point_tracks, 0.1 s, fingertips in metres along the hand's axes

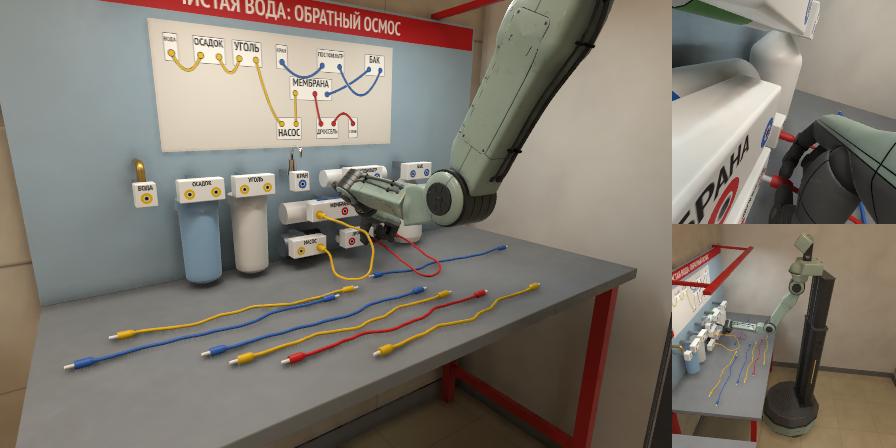R 116 56 1196, -11 81 58, 87 -20 45, 0, tips 22 41 128, 27 68 131, 8 53 76, -13 51 68. Base. Camera 396, -1 -97 -24
0: (380.8, 208.4, 1.127)
1: (371.0, 242.3, 1.192)
2: (376.5, 240.8, 1.201)
3 thumb: (0.022, 0.041, 0.128)
4 index: (0.027, 0.068, 0.131)
5 middle: (0.008, 0.053, 0.076)
6 ring: (-0.013, 0.051, 0.068)
base: (0.000, 0.000, 0.000)

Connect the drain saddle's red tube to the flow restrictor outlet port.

0: (379.9, 208.2, 1.130)
1: (370.2, 242.0, 1.195)
2: (375.7, 240.5, 1.204)
3 thumb: (0.026, 0.065, 0.114)
4 index: (0.030, 0.044, 0.114)
5 middle: (0.008, 0.054, 0.076)
6 ring: (-0.013, 0.052, 0.067)
base: (0.000, 0.000, 0.001)
